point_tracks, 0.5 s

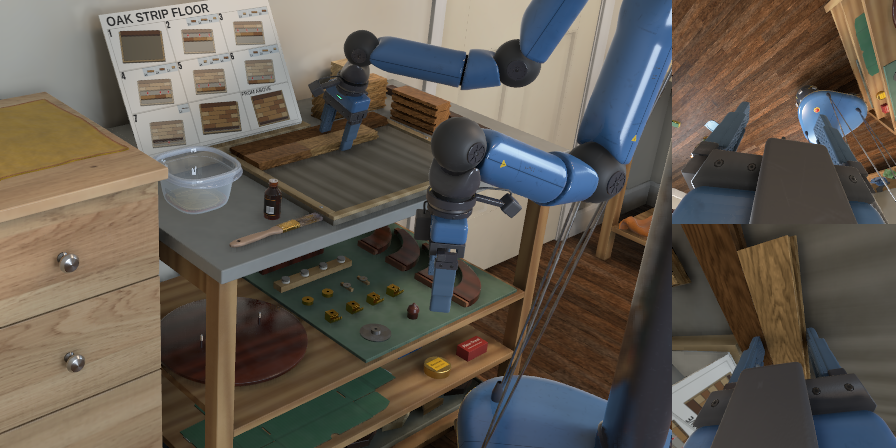R 0 -197 2137, -24 75 61, 62 60 -50, 62. L 152 90 1416, -7 89 45, 7 -45 89, 94. Base. Camera 1626, 7 -89 -45
0: (348.5, 89.0, 2.064)
1: (323.7, 124.1, 2.158)
2: (346.6, 144.8, 2.117)
10: (448.3, 210.9, 1.361)
11: (437.0, 265.2, 1.466)
12: (439.4, 304.3, 1.365)
base: (0.000, 0.000, 0.000)

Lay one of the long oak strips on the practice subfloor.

0: (351.7, 87.1, 2.056)
1: (326.6, 122.3, 2.150)
2: (349.3, 142.9, 2.109)
10: (447.8, 210.6, 1.362)
11: (436.6, 264.9, 1.467)
12: (439.0, 303.9, 1.365)
